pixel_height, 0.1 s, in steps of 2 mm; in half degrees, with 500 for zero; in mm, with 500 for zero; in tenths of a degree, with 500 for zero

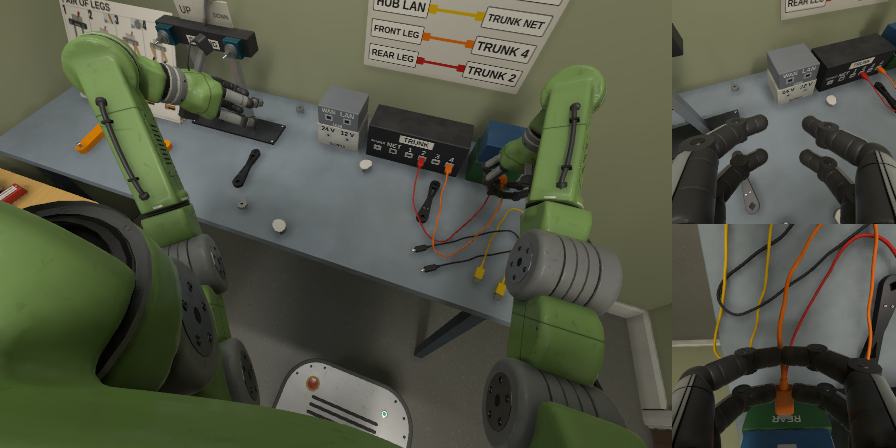R 387 541 435, 0 100 0, -94 0 35, 0, tips 18 -7 130, 18 4 130, -18 14 130, -18 -14 130. L -187 385 541, 53 64 56, 73 0 -68, 30, tips 18 24 146, 18 -23 146, -18 -23 146, -18 24 147. Base. Camera 1396, 0 84 54, 100 0 0

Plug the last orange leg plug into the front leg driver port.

R499186428t501516487i500475479m500475482r500526482 L246105505500500500499i500500500m500499500r500500500 B500500500
